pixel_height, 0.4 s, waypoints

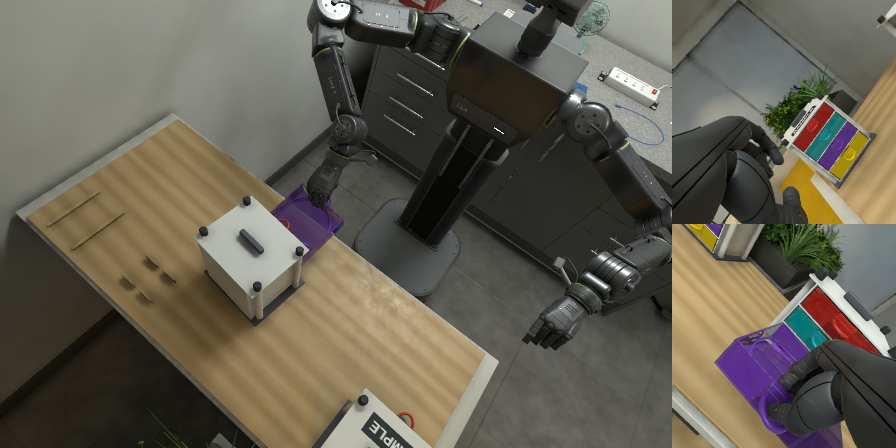R 88 875 581, -1 100 -6, -53 -6 -85, 4, tips 13 32 104, 18 49 106, 4 48 106, -10 46 102, -22 43 92. L 489 753 211, -33 86 -39, 74 50 46, 15, tips 14 -20 90, 14 -59 92, 6 -37 62, -8 -34 55, -18 -33 50. Base. Camera 1010, 12 85 51, 99 -14 0

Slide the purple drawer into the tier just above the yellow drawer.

R323202135493500506496t497530484i498475486m500488494r501494497l501499500 L526338257500500500501t500501500i500500500m500500500r500500500l501500499 B500500500
